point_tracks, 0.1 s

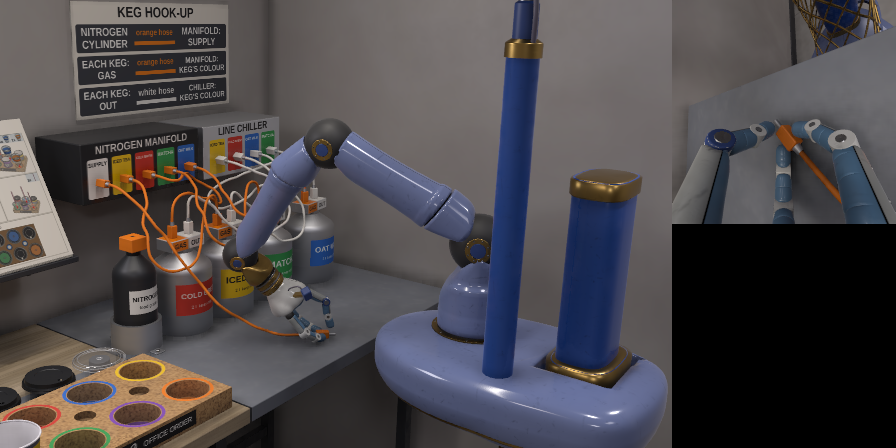R -32 231 1780, 67 67 33, -71 70 2, 23, tips 0 -20 146, 17 9 147, -17 9 146. Base. Camera 702, 2 -97 -26
0: (282.6, 293.6, 1.740)
1: (327.5, 321.7, 1.780)
2: (313.4, 335.5, 1.781)
3: (0.000, -0.020, 0.146)
4: (0.017, 0.009, 0.147)
5: (-0.017, 0.009, 0.146)
base: (0.000, 0.000, 0.000)

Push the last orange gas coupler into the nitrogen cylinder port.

0: (282.5, 294.2, 1.740)
1: (326.1, 323.4, 1.780)
2: (314.4, 334.9, 1.781)
3: (0.000, -0.016, 0.147)
4: (0.014, 0.009, 0.147)
5: (-0.015, 0.009, 0.147)
